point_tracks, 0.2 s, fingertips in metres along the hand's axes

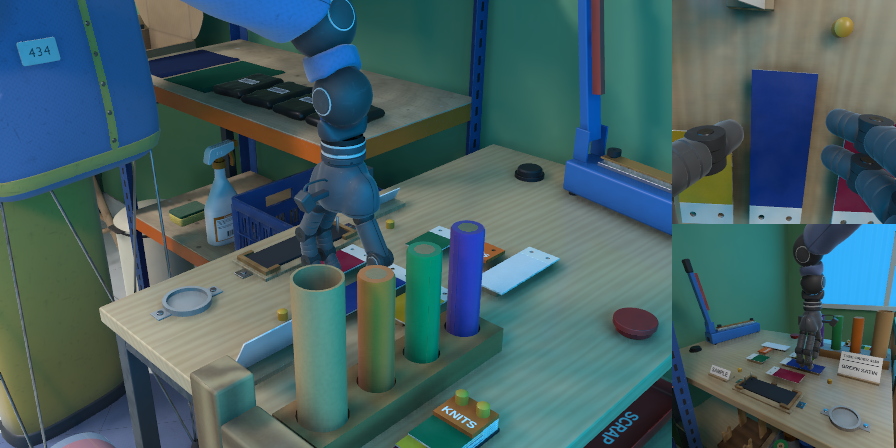R 14 73 1098, 2 90 44, -68 -31 67, 61, tips 0 -43 177, 15 41 178, -15 41 178. Camera 603, -2 -90 -44
0: (343.3, 197.6, 1.045)
1: (365.0, 285.0, 1.071)
2: (325.6, 264.8, 1.125)
3 thumb: (0.000, -0.043, 0.177)
4 index: (0.015, 0.041, 0.178)
5 middle: (-0.015, 0.041, 0.178)

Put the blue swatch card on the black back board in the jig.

0: (343.7, 208.1, 1.050)
1: (365.2, 294.9, 1.076)
2: (325.8, 274.1, 1.131)
